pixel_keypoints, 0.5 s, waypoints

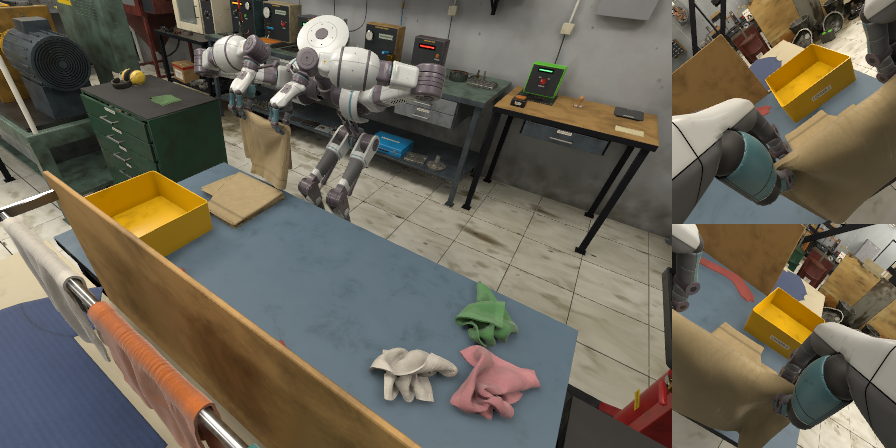R -372 -451 1426, -6 81 59, -55 47 -69, 4, tips 23 48 152, 30 72 154, 5 72 154. L -205 -368 1335, -6 80 60, 65 -42 63, 5, tips 23 -49 151, 30 -74 154, 6 -73 154. Base. Camera 825, 5 -79 -61

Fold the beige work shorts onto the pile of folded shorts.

R406289499410334496408335502t502524491i499482493m501492496 L445308499447355497445357502t502478491i499517493m500508496 B498495499
